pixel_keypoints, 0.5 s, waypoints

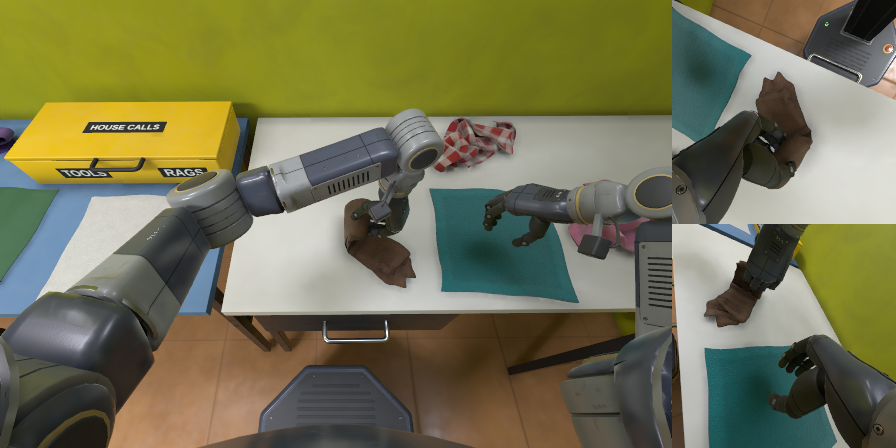R 330 17 597, 0 53 85, -71 -59 38, 40, tips 15 19 125, 21 75 125, 4 74 125, -13 75 122, -28 77 109. L 53 -5 633, -61 14 78, -67 -62 -41, 20, tips 15 -31 124, 21 -67 125, 4 -65 125, -12 -61 121, -28 -63 109. Base. Head 0 58. Camera 1405, 0 -53 -85

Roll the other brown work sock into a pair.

R700455500t500500500i500500500m500501500r500500500l500500500 L546452476512482507525497487t500500500i500499500m500499499r500500500l500500500 B500500500 E500500
